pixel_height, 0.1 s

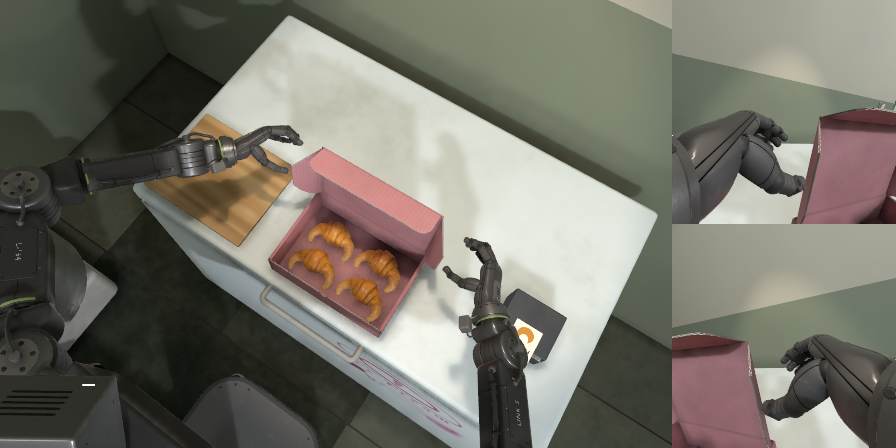R 238 953 308, -54 50 68, 61 -33 73, 53, tips 13 8 105, 18 75 105, 3 71 105, -10 72 102, -23 70 93. L -93 954 531, 83 50 -25, -45 33 -83, 52, tips 13 -8 105, 17 -72 106, 3 -72 105, -10 -71 102, -22 -70 93. Base. Camera 1183, 0 93 37, 100 0 0

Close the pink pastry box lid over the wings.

R463245232490483485498t500500500i500498500m500499500r500500500l499503498 L296144232510516515494t500495500i500503500m500503500r500500500l499497498 B500500500
